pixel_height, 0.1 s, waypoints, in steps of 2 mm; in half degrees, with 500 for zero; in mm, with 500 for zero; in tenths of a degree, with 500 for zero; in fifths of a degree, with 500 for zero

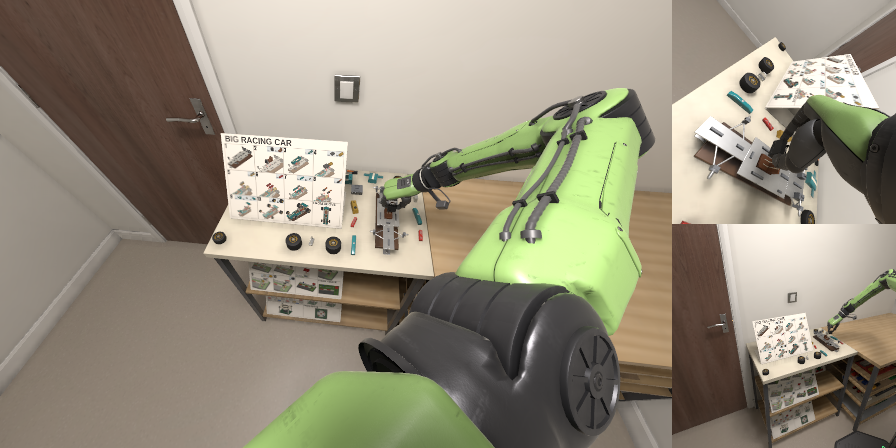R 179 592 535, 4 96 27, -99 0 15, 13, tips 15 26 124, 15 63 125, 7 45 63, -10 42 56. Base. Head -38 52. Camera 727, 0 79 61, 100 0 0

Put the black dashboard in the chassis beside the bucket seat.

R390209057500500500487t502520494i503482494m500500500r500500501 B500500500 E502500
